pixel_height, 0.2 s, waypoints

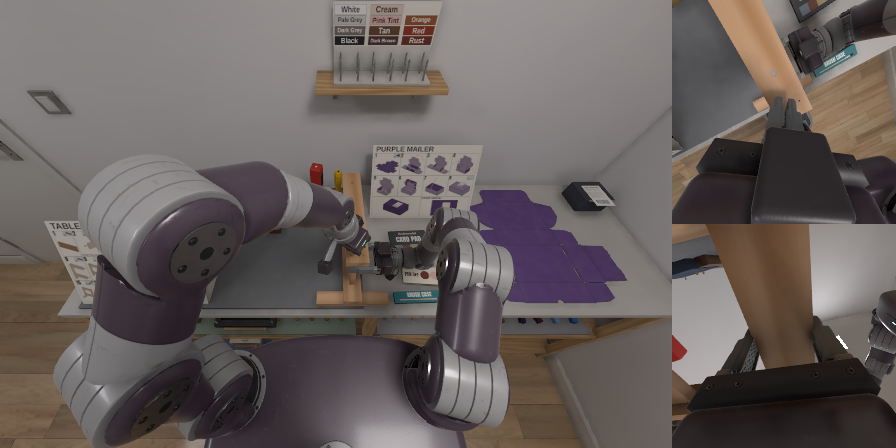R 50 714 402, -100 -1 -1, 1 -5 -100, 70. L 44 552 344, 23 94 25, 79 -3 -61, 6. Base. Head -1 53. Camera 870, 0 80 60, 100 0 0

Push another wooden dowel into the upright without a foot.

R351257155502500500490 L352247312500500499494 B500500500
